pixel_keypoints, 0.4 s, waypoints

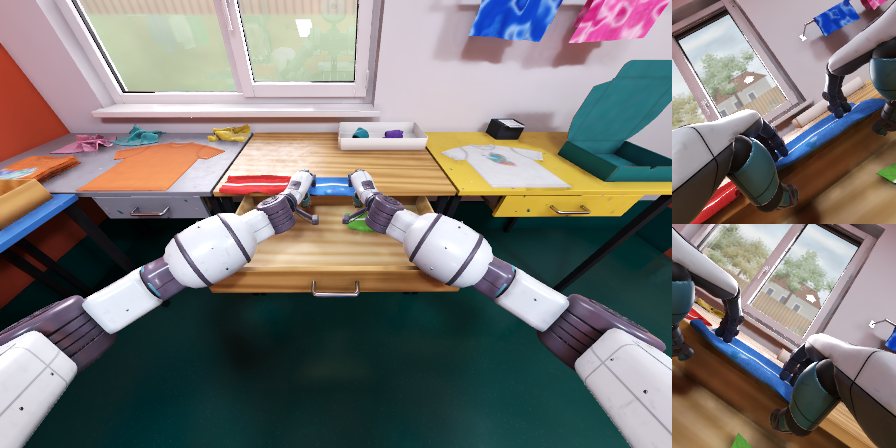R 69 -114 823, -11 11 99, -12 -99 10, 50, tips 21 23 153, 30 93 155, 6 94 155. L -97 -113 822, 11 11 99, -13 99 -9, 50, tips 21 -23 153, 30 -94 155, 6 -93 154. Base. Head 0 42. Camera 1220, 0 -74 -67

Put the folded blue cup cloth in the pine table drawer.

R525441493519467494516444493t500500500i499499500m500497500 L463443490471468492473444491t500500500i500502499m500503499 B500500500
